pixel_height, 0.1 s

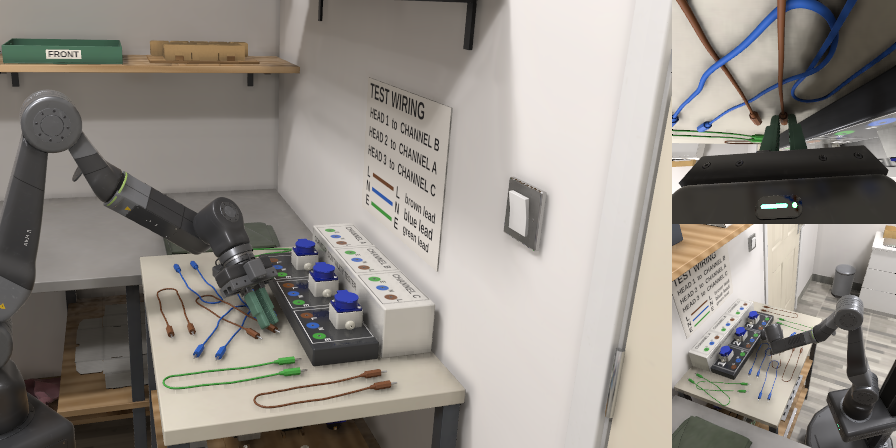R -109 616 1264, 48 74 -46, 69 0 72, 12. Base. Camera 636, 1 31 95, 100 -4 0

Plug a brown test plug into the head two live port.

R265305049503500494488 B500500500
